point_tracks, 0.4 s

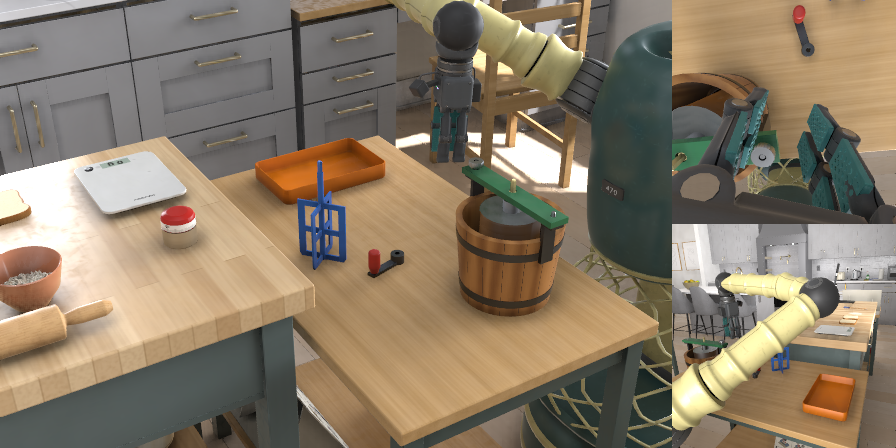R 209 -143 1729, -2 89 46, -11 -46 88, 42. Camera 1010, -2 -86 -50
0: (452.1, 85.1, 1.673)
1: (450.6, 153.0, 1.702)
2: (443.3, 140.0, 1.756)

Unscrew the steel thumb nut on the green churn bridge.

0: (478.8, 70.7, 1.650)
1: (476.6, 139.2, 1.684)
2: (473.6, 125.1, 1.737)
